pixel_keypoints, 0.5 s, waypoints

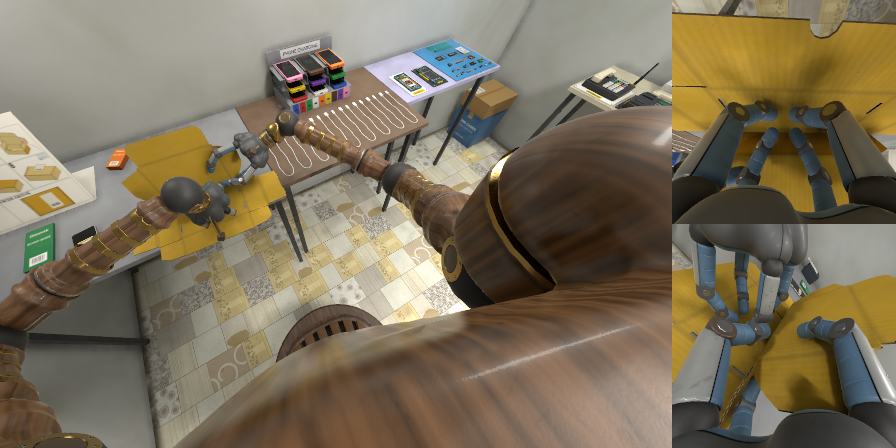R -389 -171 761, -81 58 5, -54 -78 31, 60, tips 0 -40 179, 39 -1 179, 0 40 179, -35 1 178. L -413 -58 774, -25 2 97, -32 94 -10, 29, tips 0 23 178, 25 0 179, 0 -25 179, -25 0 179. Base. Head -26 61. Camera 1498, 0 -49 -87

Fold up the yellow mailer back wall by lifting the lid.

R414399506392444507382415509t500499500i499502500m500499499r485493503 L372471519379488515385464517t500513506i517507506m500500500r500500500 B500500500
